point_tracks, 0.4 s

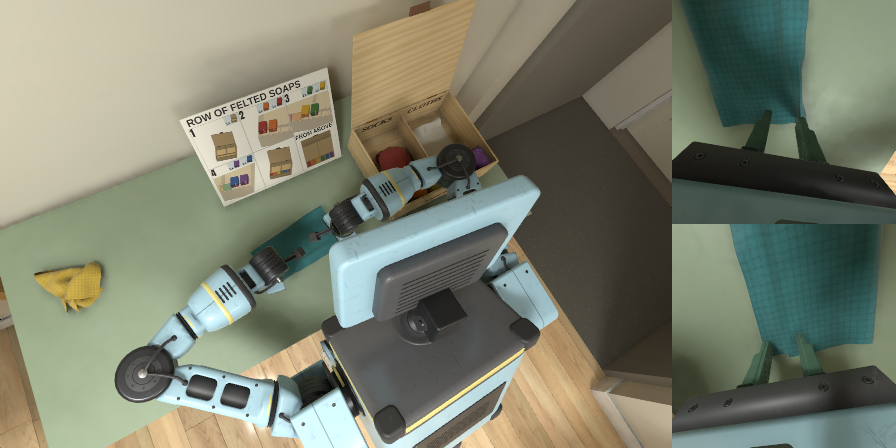R 2 40 1074, -12 27 96, -59 -79 15, 34. L -183 149 998, -13 25 96, 32 93 -20, 34. Base. Camera 1868, 10 -30 -95
0: (340.8, 226.0, 0.960)
1: (340.8, 242.9, 1.070)
2: (330.6, 229.1, 1.078)
10: (269.6, 269.5, 0.883)
11: (274.5, 283.4, 0.993)
12: (269.3, 265.7, 1.004)
base: (0.000, 0.000, 0.000)

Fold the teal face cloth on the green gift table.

0: (340.8, 226.4, 0.964)
1: (340.7, 243.1, 1.075)
2: (330.5, 229.4, 1.083)
